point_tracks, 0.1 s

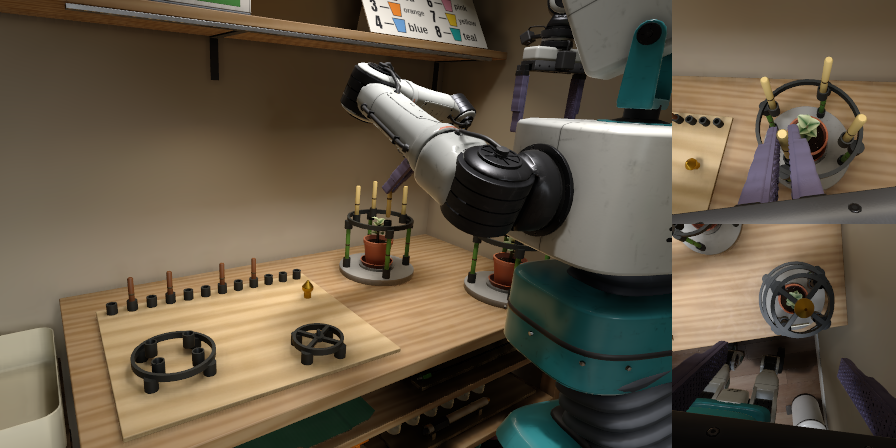R 463 -216 1002, -5 96 28, 96 -3 28, 128. L 140 -95 1146, -49 59 64, 70 -17 70, 11. Base. Camera 483, 5 -96 -28
0: (551.1, 70.3, 0.968)
1: (513.3, 125.8, 0.981)
2: (568.1, 127.5, 1.023)
10: (418.4, 154.0, 1.069)
11: (393.3, 185.5, 1.156)
12: (386.0, 186.8, 1.135)
base: (0.000, 0.000, 0.000)

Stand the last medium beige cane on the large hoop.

0: (551.0, 70.3, 0.969)
1: (513.2, 125.8, 0.982)
2: (568.0, 127.5, 1.023)
10: (418.2, 155.5, 1.069)
11: (391.8, 187.1, 1.153)
12: (387.0, 187.9, 1.139)
